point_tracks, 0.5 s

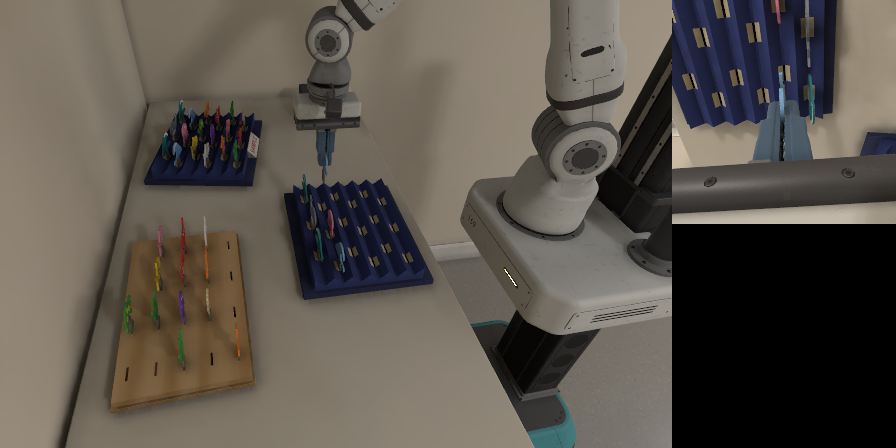R -22 -124 818, -6 75 66, -98 9 -19, 2. Base. Camera 590, 6 -75 -65
0: (326.4, 97.1, 0.739)
1: (329.1, 156.7, 0.820)
2: (317.9, 157.4, 0.816)
base: (0.000, 0.000, 0.000)

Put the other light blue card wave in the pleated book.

0: (324.3, 129.3, 0.778)
1: (326.9, 183.2, 0.859)
2: (316.9, 184.0, 0.856)
